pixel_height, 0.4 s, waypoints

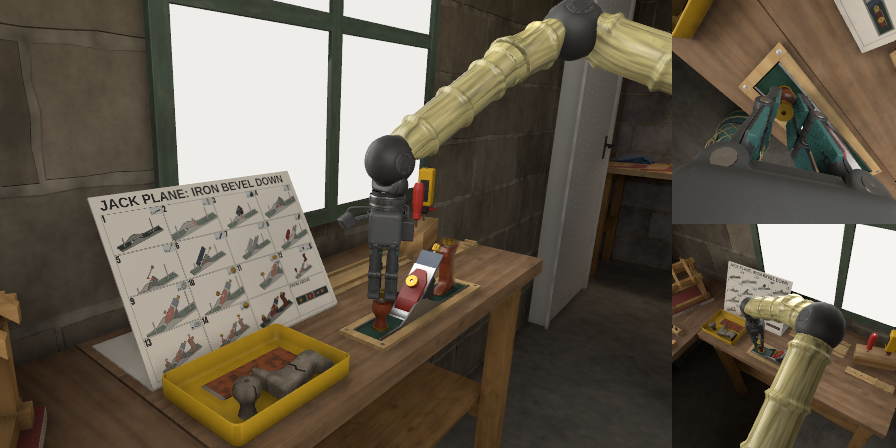R 95 338 838, 0 100 -1, 16 1 99, 19. Base. Camera 426, 1 26 97, 100 -3 0

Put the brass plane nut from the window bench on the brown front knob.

R382286089500597500490 B500500500
